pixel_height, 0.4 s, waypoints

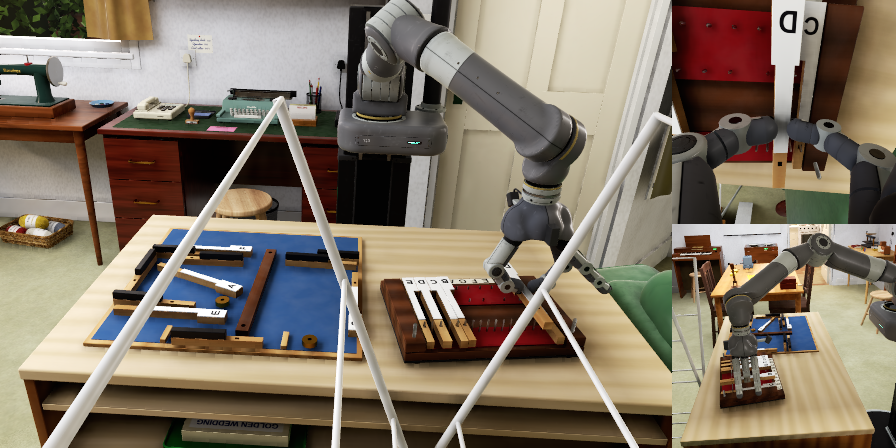R 355 496 827, 5 100 1, 99 -5 10, 8, tips 0 -18 158, 30 126 156, 0 13 161, -30 126 156. Base. Camera 570, 1 42 91, 100 -3 0

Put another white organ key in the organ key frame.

R525289072500500500492t500505497i500499500m500491495r500500500
